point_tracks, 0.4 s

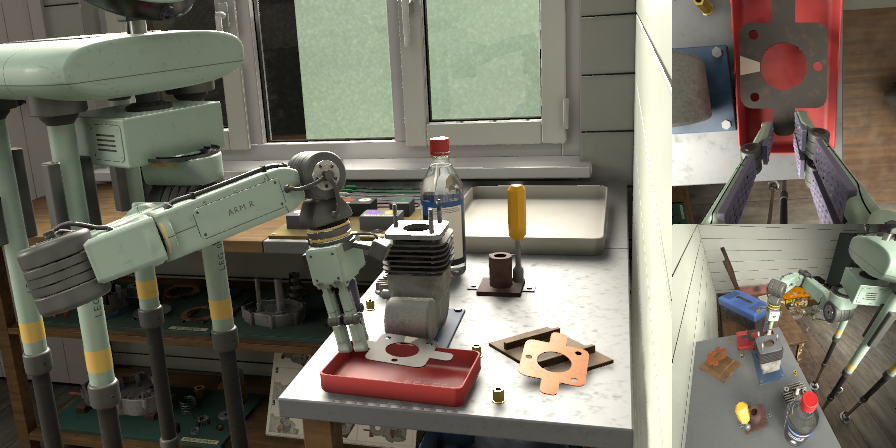R 29 164 1197, 24 95 19, -38 27 -88, 22. Base. Camera 536, -8 -96 -26
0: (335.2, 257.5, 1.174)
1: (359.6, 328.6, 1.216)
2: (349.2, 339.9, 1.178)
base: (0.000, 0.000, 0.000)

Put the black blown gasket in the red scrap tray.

0: (337.1, 282.6, 1.182)
1: (360.4, 353.6, 1.220)
2: (352.2, 363.0, 1.190)
